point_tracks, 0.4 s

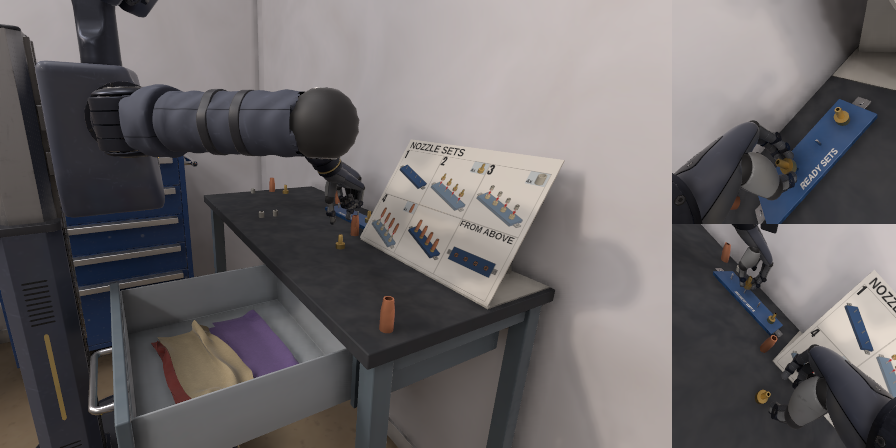R 12 -19 953, -3 95 30, 72 -19 67, 23, tips 15 20 125, 15 73 125, 7 44 74, -10 40 66, -22 40 59. L 41 -74 1245, -3 95 30, -96 5 -26, 16, tips 15 -29 124, 24 -60 126, 6 -61 125, -10 -42 56, -22 -41 51. Base. Camera 1147, 3 -95 -30
0: (341.6, 167.5, 0.917)
1: (333.7, 217.1, 0.938)
2: (346.0, 214.1, 0.967)
3: (0.015, 0.020, 0.125)
4: (0.015, 0.073, 0.125)
5: (0.007, 0.044, 0.074)
6: (-0.010, 0.040, 0.066)
7: (-0.022, 0.040, 0.059)
10: (349.1, 163.2, 1.209)
11: (342.2, 200.3, 1.240)
12: (352.7, 199.9, 1.250)
13: (0.015, -0.029, 0.124)
14: (0.024, -0.060, 0.126)
15: (0.006, -0.061, 0.125)
16: (-0.010, -0.042, 0.056)
17: (-0.022, -0.041, 0.051)
base: (0.000, 0.000, 0.000)

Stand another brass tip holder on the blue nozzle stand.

7: (-0.022, 0.039, 0.059)
10: (349.2, 163.9, 1.208)
11: (344.5, 200.9, 1.241)
12: (350.8, 200.6, 1.247)
13: (0.017, -0.045, 0.120)
14: (0.023, -0.053, 0.123)
15: (0.006, -0.054, 0.122)
16: (-0.011, -0.042, 0.056)
17: (-0.021, -0.041, 0.051)
